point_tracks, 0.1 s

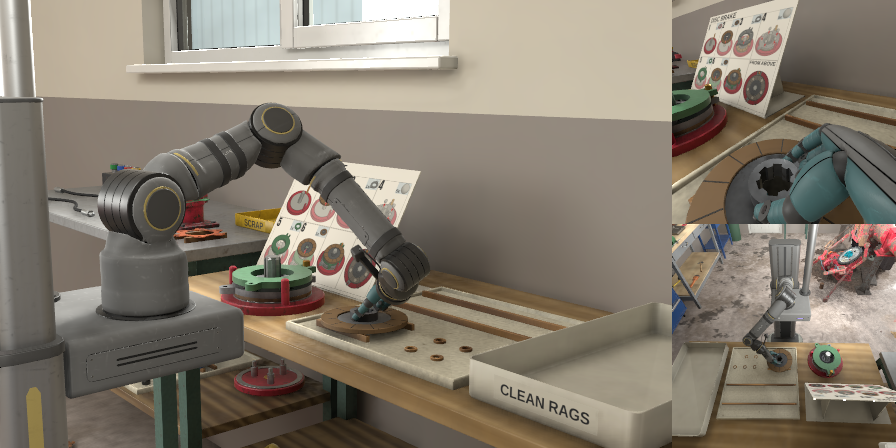R 54 161 1576, -59 62 52, 57 -14 81, 29, tips 12 10 104, 11 66 105, 5 37 57. Base. Camera 460, 0 -99 -17
0: (406.2, 272.5, 1.514)
1: (357.4, 314.2, 1.556)
2: (371.8, 308.3, 1.596)
3: (0.012, 0.010, 0.104)
4: (0.011, 0.066, 0.105)
5: (0.005, 0.037, 0.057)
base: (0.000, 0.000, 0.000)

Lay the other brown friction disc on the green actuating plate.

0: (406.6, 271.6, 1.513)
1: (360.0, 312.4, 1.561)
2: (370.1, 308.4, 1.589)
3: (0.015, 0.043, 0.095)
4: (0.016, 0.035, 0.095)
5: (0.005, 0.037, 0.055)
